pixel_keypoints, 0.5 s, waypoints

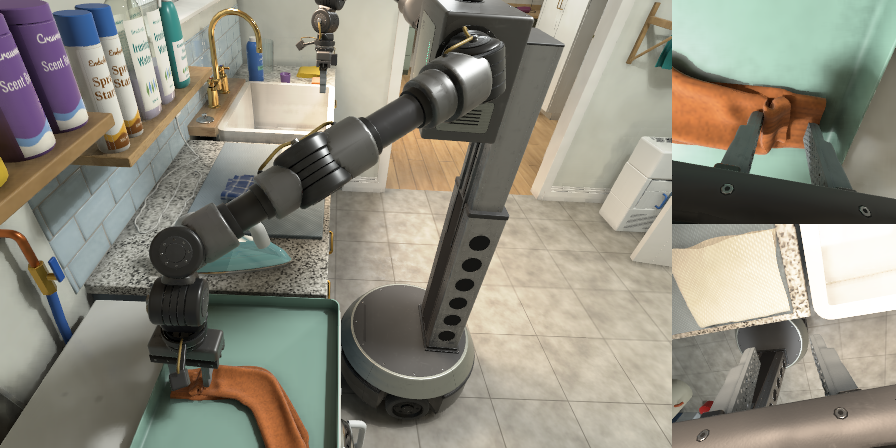R -46 -476 1370, -5 89 46, 0 -46 89, 50. L -261 281 713, -13 79 60, -99 -12 -5, 41. Base. Camera 681, 5 -79 -61

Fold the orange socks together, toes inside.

R487241500 L346647452335707458373716454 B500500500
